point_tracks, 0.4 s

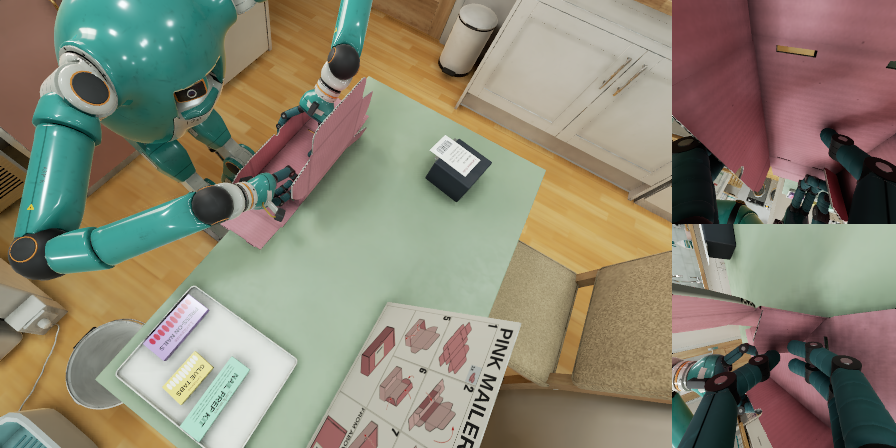R -106 -102 781, 53 -28 80, -46 69 55, 8, tips 0 -13 146, 12 12 146, -12 12 146. L -104 -221 857, -52 61 60, 79 61 6, 79, tips 0 49 145, 12 -47 146, -12 -48 147. Base. Camera 717, 10 -43 -90
0: (256.4, 191.7, 0.685)
1: (294.2, 177.3, 0.773)
2: (289.8, 185.9, 0.789)
3: (0.000, -0.013, 0.146)
4: (0.012, 0.012, 0.146)
5: (-0.012, 0.012, 0.146)
10: (318.2, 103.6, 0.785)
11: (311.0, 152.3, 0.860)
12: (281.6, 129.3, 0.853)
13: (0.000, 0.049, 0.145)
14: (0.012, -0.047, 0.146)
15: (-0.012, -0.048, 0.147)
base: (0.000, 0.000, 0.000)

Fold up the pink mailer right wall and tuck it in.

0: (260.2, 191.0, 0.688)
1: (297.5, 176.5, 0.776)
2: (292.8, 185.5, 0.792)
3: (0.000, -0.014, 0.145)
10: (318.5, 106.5, 0.794)
11: (310.3, 153.8, 0.870)
12: (281.3, 130.3, 0.860)
15: (-0.012, -0.046, 0.147)
